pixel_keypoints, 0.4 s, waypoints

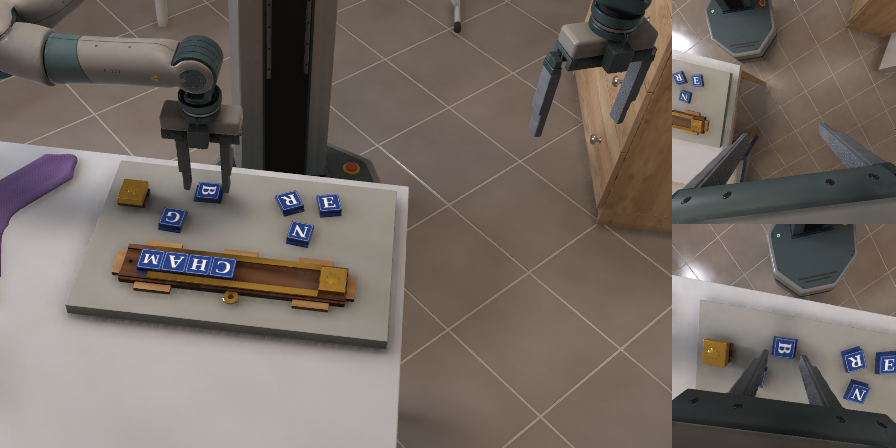R -228 -73 1481, -6 66 74, 100 8 0, 57. L 367 -159 1272, -6 67 74, 96 -17 23, 128. Base. Camera 1133, 6 -67 -74

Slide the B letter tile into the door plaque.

R367377513 L762247500781333500695353500 B500500500
